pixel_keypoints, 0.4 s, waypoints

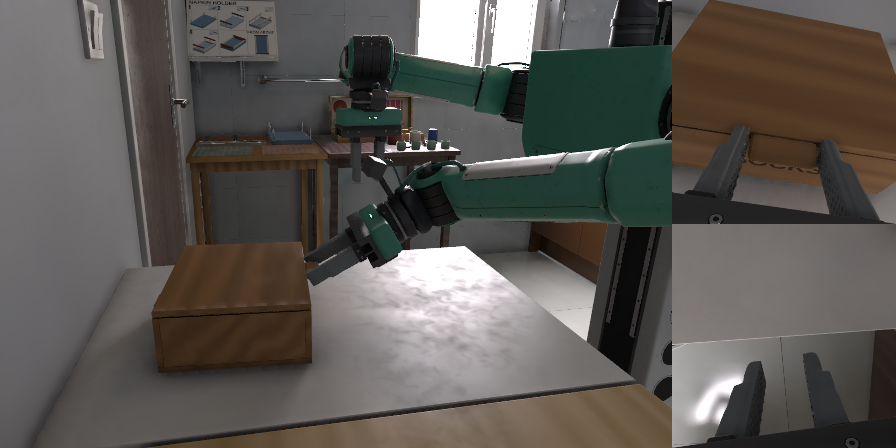R 58 -92 920, -1 95 31, -96 8 -28, 30. L -30 62 714, -86 50 5, -12 -30 95, 53. Base. Camera 361, 1 -95 -30

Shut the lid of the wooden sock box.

R531327500 L551500500476540530483588466 B500500500
